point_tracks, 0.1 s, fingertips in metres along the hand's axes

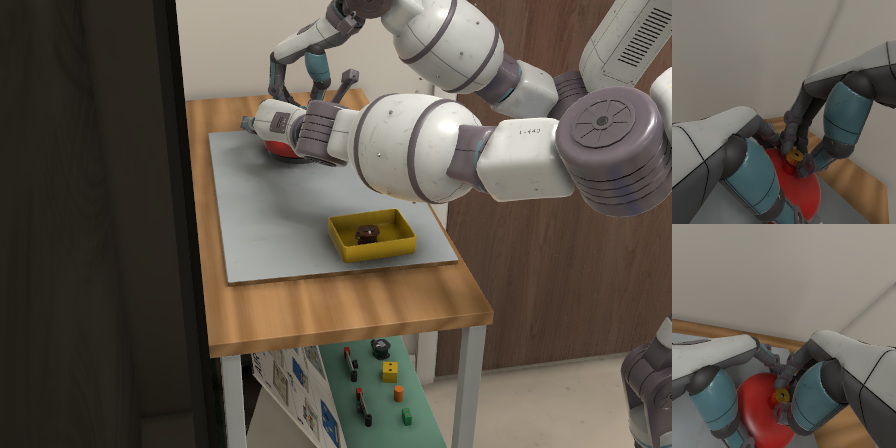R -62 -201 1520, -1 87 50, -93 -19 32, 13, tips 20 41 152, 34 77 155, 9 71 153. L -66 -162 1524, 22 9 97, 94 26 -24, 107, tips 22 6 154, 30 -117 156, 7 -127 154. Base. Camera 684, 0 -86 -51
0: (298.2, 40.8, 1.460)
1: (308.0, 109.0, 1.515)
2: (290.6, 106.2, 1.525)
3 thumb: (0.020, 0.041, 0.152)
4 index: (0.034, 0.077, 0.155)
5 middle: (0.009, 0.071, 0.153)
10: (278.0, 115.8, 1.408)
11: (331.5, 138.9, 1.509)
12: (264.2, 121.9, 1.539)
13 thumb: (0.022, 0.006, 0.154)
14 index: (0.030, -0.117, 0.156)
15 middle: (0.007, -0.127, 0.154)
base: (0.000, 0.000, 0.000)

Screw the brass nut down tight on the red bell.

0: (297.7, 41.1, 1.459)
1: (303.7, 108.9, 1.515)
2: (293.7, 106.8, 1.523)
3 thumb: (0.030, 0.053, 0.149)
4 index: (0.032, 0.066, 0.151)
5 middle: (0.009, 0.069, 0.152)
10: (278.6, 117.0, 1.411)
11: (328.1, 138.7, 1.514)
12: (268.7, 124.1, 1.541)
13 thumb: (0.021, -0.008, 0.156)
14 index: (0.030, -0.113, 0.157)
15 middle: (0.006, -0.115, 0.155)
